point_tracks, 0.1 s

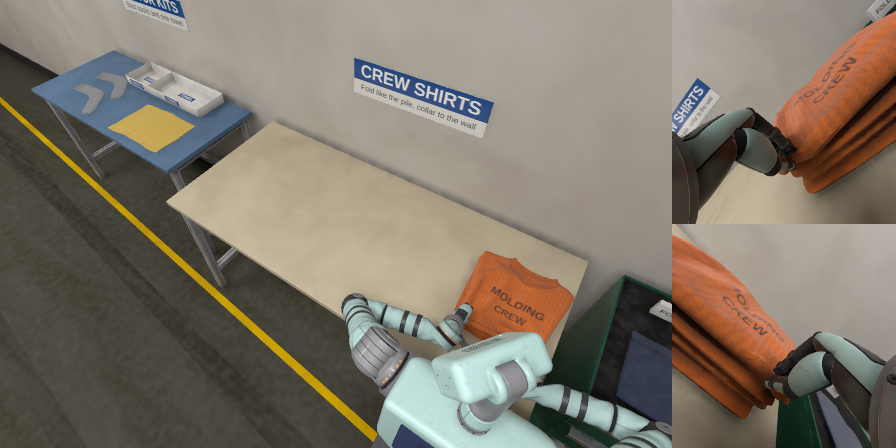R 620 409 1237, 29 30 91, 52 -85 11, 1, tips 18 26 105, 18 40 105, 4 38 105. L 443 312 1325, 29 30 91, -52 85 -11, 0, tips 5 -27 105, 18 -37 104, 2 -42 107. Base. Camera 1317, -3 -64 -77
0: (535.0, 350.9, 1.127)
1: (526.8, 353.5, 1.236)
2: (529.8, 347.8, 1.238)
3: (0.018, 0.026, 0.105)
4: (0.018, 0.040, 0.105)
5: (0.004, 0.038, 0.105)
10: (464.4, 310.7, 1.216)
11: (462.5, 316.3, 1.324)
12: (465.4, 311.2, 1.326)
13: (0.005, -0.027, 0.105)
14: (0.018, -0.037, 0.104)
15: (0.002, -0.042, 0.107)
base: (0.000, 0.000, 0.000)

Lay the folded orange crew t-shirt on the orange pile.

0: (536.2, 349.0, 1.129)
1: (526.9, 353.7, 1.235)
2: (529.7, 348.3, 1.238)
3: (0.015, 0.044, 0.099)
4: (0.017, 0.036, 0.102)
5: (0.003, 0.041, 0.104)
10: (465.5, 308.7, 1.218)
11: (462.4, 316.4, 1.324)
12: (465.3, 311.2, 1.328)
13: (0.014, -0.045, 0.099)
14: (0.017, -0.036, 0.102)
15: (0.003, -0.041, 0.104)
